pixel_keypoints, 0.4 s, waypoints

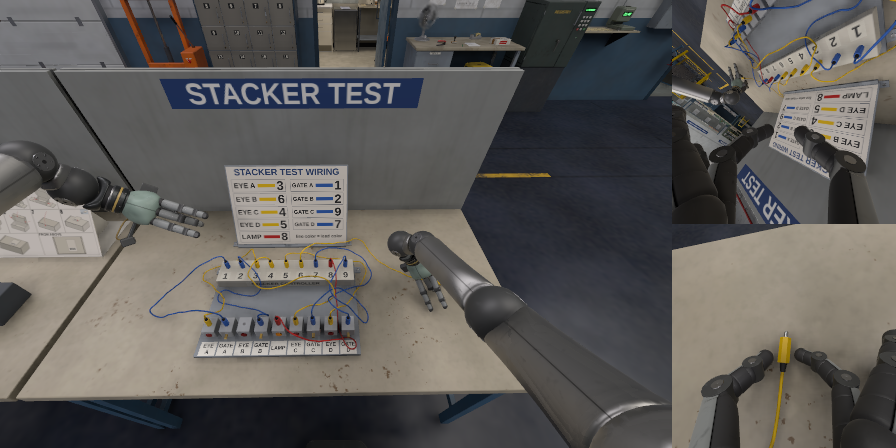R 336 194 898, 62 58 52, -10 72 -69, 24, tips 0 -22 145, 23 103 129, 0 20 146, -23 102 130. L -364 -4 673, 72 31 62, -62 -9 78, 23, tips 0 21 145, 23 -102 129, 0 -19 147, -23 -99 133. Base. Head 0 45. Camera 790, 0 -70 -71

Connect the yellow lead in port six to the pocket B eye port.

R580557502595579495596588511t500509497i500494505m500486495r500493506 L305471502357494506362497497t500500500i500500500m500500500r500497497 B500500500
